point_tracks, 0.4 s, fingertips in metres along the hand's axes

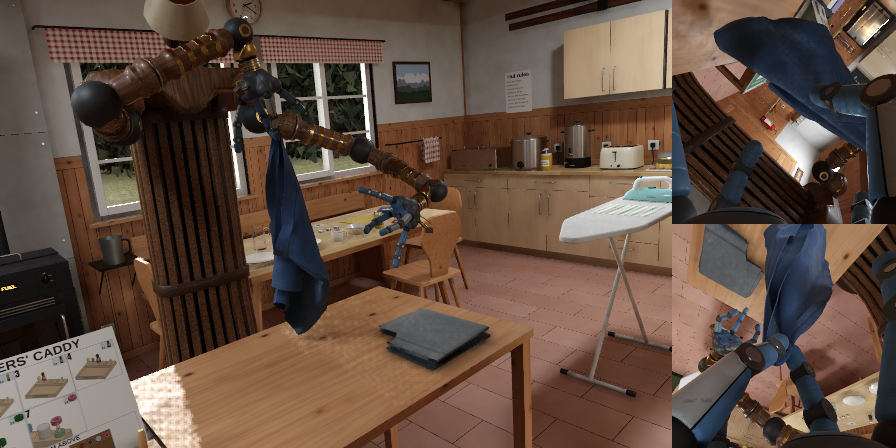R -178 -262 1407, 31 89 33, -44 -17 88, 0, tips 0 -6 181, 116 0 177, 0 12 183, -116 0 177. L 133 23 1627, -79 50 -36, 44 5 -90, 79, tips 0 49 179, 143 0 160, 0 -50 179, -146 0 157. Base. Camera 1481, -10 -98 -20
0: (258.6, 91.6, 1.367)
1: (274.7, 132.4, 1.398)
2: (272.4, 132.3, 1.415)
3 thumb: (0.000, -0.006, 0.181)
4 index: (0.116, 0.000, 0.177)
5 middle: (0.000, 0.012, 0.183)
6 ring: (-0.116, 0.000, 0.177)
10: (401.3, 212.2, 1.671)
11: (382.6, 230.8, 1.583)
12: (367.3, 228.9, 1.672)
13 thumb: (0.000, 0.049, 0.179)
14 index: (0.143, 0.000, 0.160)
15 middle: (0.000, -0.050, 0.179)
16 ring: (-0.146, 0.000, 0.157)
base: (0.000, 0.000, 0.000)

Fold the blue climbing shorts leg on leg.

0: (257.9, 91.2, 1.364)
1: (274.9, 131.7, 1.396)
2: (271.2, 132.2, 1.411)
3 thumb: (0.000, 0.032, 0.153)
5 middle: (0.000, -0.041, 0.136)
10: (403.5, 213.5, 1.661)
11: (383.7, 232.3, 1.576)
12: (369.2, 230.1, 1.667)
14 index: (0.147, 0.000, 0.157)
16 ring: (-0.146, 0.000, 0.158)
